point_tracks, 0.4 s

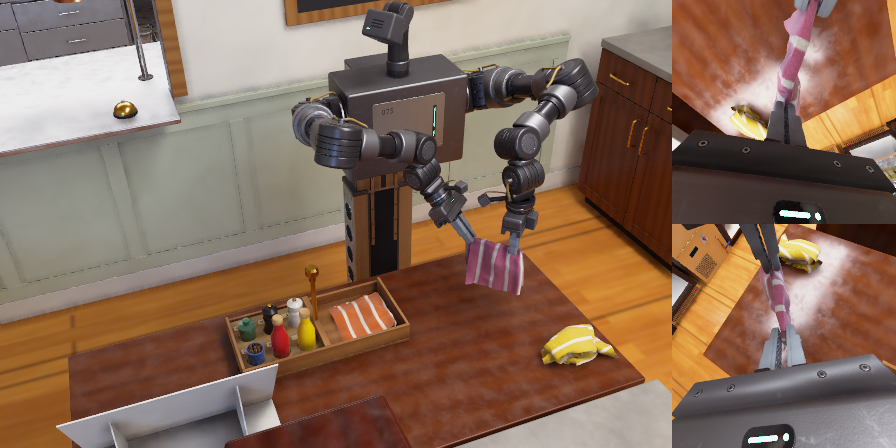R 340 33 1771, 61 78 16, -48 52 -71, 9. L 441 60 1724, 4 82 57, 47 -52 71, 3. Base. Camera 1272, -4 -82 -57
0: (441.3, 198.8, 1.752)
1: (470.5, 232.8, 1.781)
2: (466.7, 238.8, 1.761)
10: (518.1, 207.1, 1.655)
11: (514.1, 244.8, 1.732)
12: (511.4, 249.9, 1.716)
base: (0.000, 0.000, 0.000)

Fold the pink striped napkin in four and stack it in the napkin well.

0: (440.0, 199.0, 1.751)
1: (469.2, 233.1, 1.780)
2: (465.6, 238.7, 1.761)
10: (516.8, 207.3, 1.654)
11: (513.0, 244.9, 1.731)
12: (510.1, 250.1, 1.715)
base: (0.002, 0.000, -0.150)
